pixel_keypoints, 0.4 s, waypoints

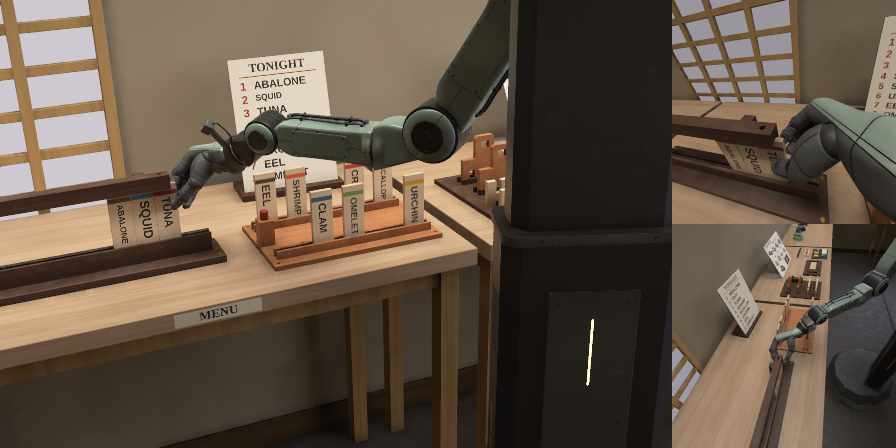R -327 -54 1804, -62 78 13, -34 -41 85, 20, tips 19 36 148, 27 75 150, 5 75 150, -16 70 145. Camera 757, -4 -92 -38

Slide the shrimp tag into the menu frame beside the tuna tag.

R413345510380420506375407512t500495500i500507499m500507500r500512501
